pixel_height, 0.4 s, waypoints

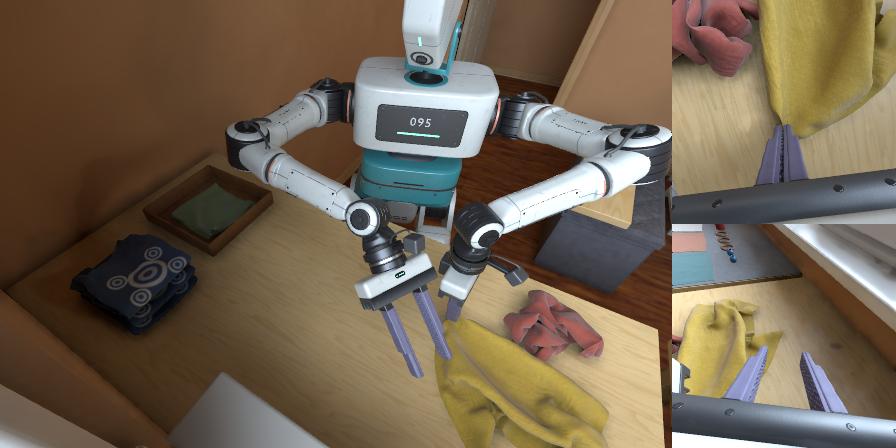R 155 563 243, 39 62 -68, -87 0 -50, 50. L 253 664 387, 7 100 -5, -59 0 -81, 2. Base. Camera 690, 0 71 70, 100 0 0

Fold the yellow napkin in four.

R429359127501500500500 L448310019500504500498 B500500500
